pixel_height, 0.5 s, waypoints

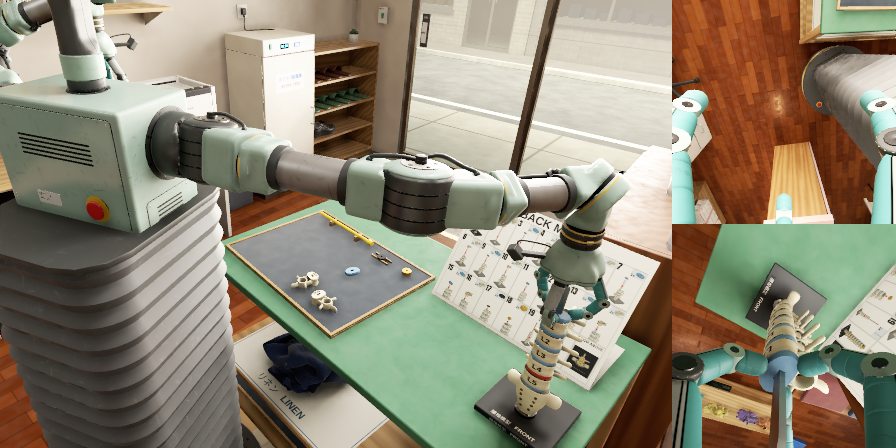R 398 523 628, 4 100 0, 71 -3 70, 29, tips 0 -24 132, 19 10 132, -19 9 132. L -578 324 1207, 0 100 0, 94 0 -34, 142, tips 0 82 147, 71 -41 147, -71 -41 147. Base. Camera 778, 2 49 87, 100 -3 0

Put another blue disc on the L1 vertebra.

R557314255500501501503t500498500i502501500m499501500 L103093454500500500500 B500500500
